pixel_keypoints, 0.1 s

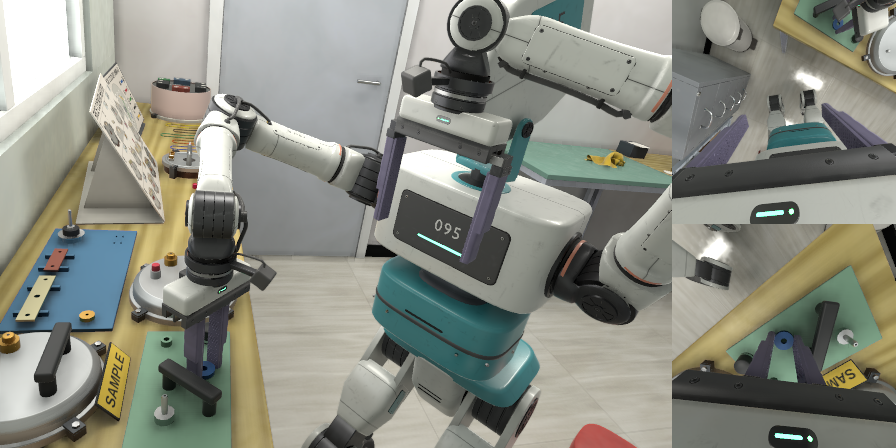R -203 219 742, -16 90 42, -51 29 -81, 31. L 117 8 642, -16 89 42, -73 -39 56, 128. Base. Camera 1360, 16 -89 -42

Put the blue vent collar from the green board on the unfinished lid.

R372606497379691495357715500 B500500500
